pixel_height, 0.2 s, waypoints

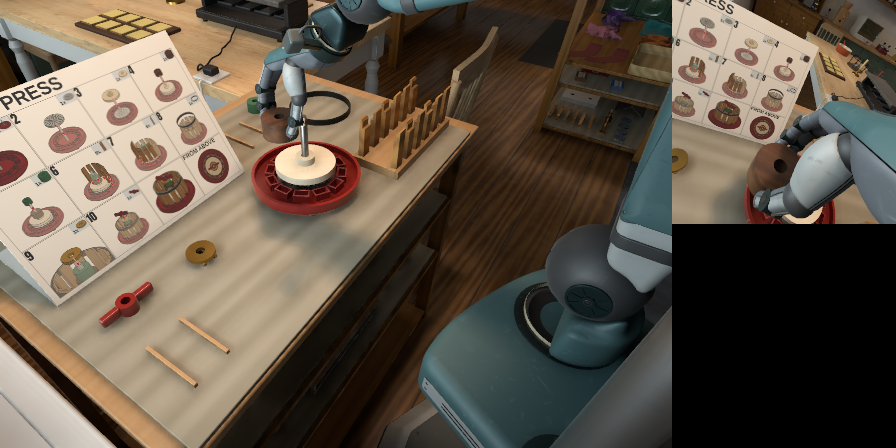R -85 342 598, -19 97 -14, -60 0 80, 48, tips 15 14 125, 24 76 125, 7 77 125. Base. Camera 572, 0 68 73, 100 0 0

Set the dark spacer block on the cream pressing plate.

R293104223500514500485t501517498i499492499m500492498 B500500500
